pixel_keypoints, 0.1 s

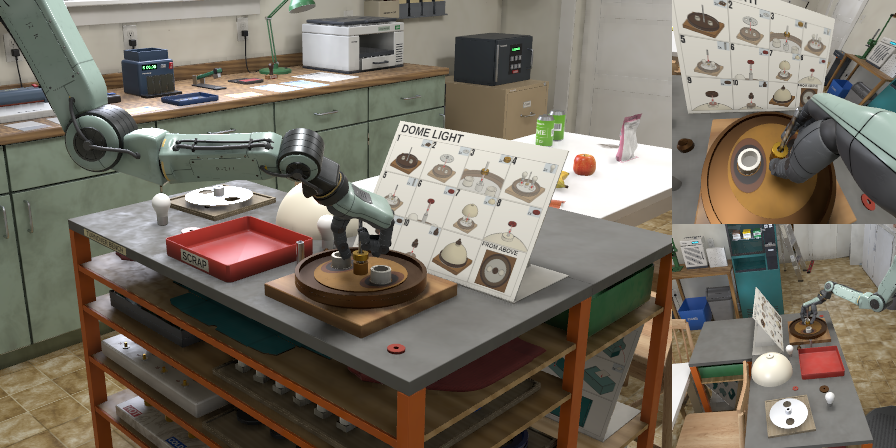R 48 48 1481, -6 79 62, 98 -6 17, 22, tips 20 27 148, 20 85 150, 8 53 89, -13 49 79. Base. Camera 606, -1 -95 -31

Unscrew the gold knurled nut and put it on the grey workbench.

R524460500514537503534537497t500499500i500499500m500500500r500500500 B500500500
